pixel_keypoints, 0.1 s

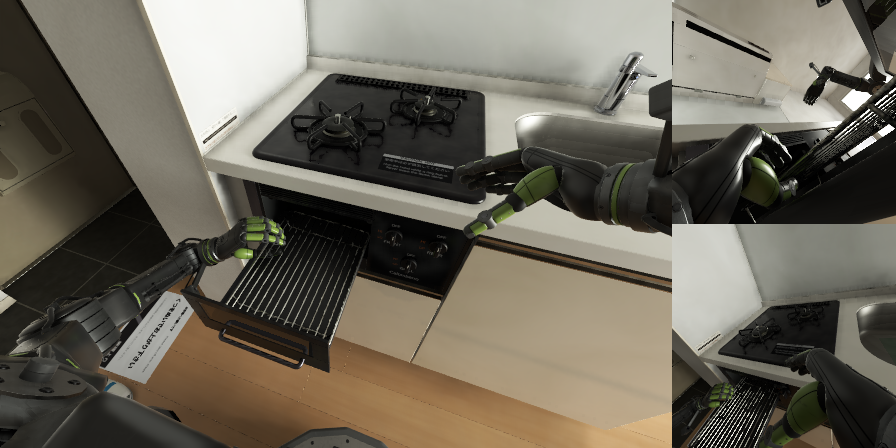R 179 -35 390, -75 32 58, 23 -69 68, 96, tips 15 -12 123, 21 106 124, 4 106 125, -13 107 122, -28 104 102. L -135 51 677, 95 13 28, -30 67 68, 23, tips 15 -27 124, 21 -65 126, 4 -66 126, -13 -66 122, -27 -68 109. Camera 575, 0 -69 -72

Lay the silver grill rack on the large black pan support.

R742399500636505500628423500 L386523503440538495442523502t500499500i500500500r500499500l500500500
